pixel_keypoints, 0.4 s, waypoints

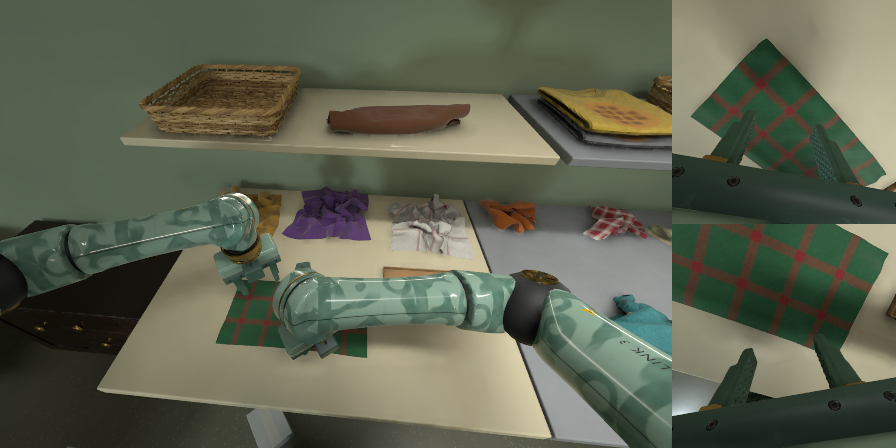R -29 219 505, 2 56 83, 87 -41 26, 63. L -169 129 584, 2 66 75, 88 -37 30, 61. Base. Head 6 46. Camera 1409, 0 -70 -72

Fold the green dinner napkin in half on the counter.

R457640521445673529487657505 L434532538464574518425586540
